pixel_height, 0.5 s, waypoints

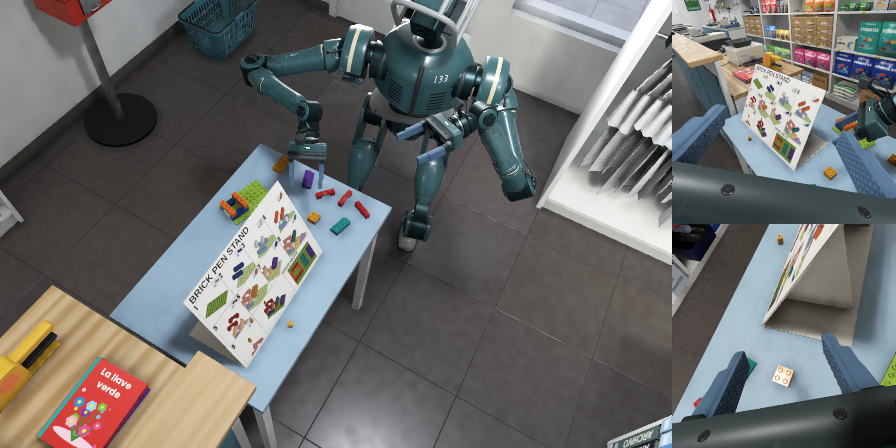R -21 1270 953, -2 70 -72, -100 0 3, 72. L 250 1045 912, -90 20 -39, -32 31 89, 110. Base. Camera 1447, 4 84 54, 100 -5 0

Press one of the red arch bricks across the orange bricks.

R305183177500500500500 L410146402500500500500 B510442341
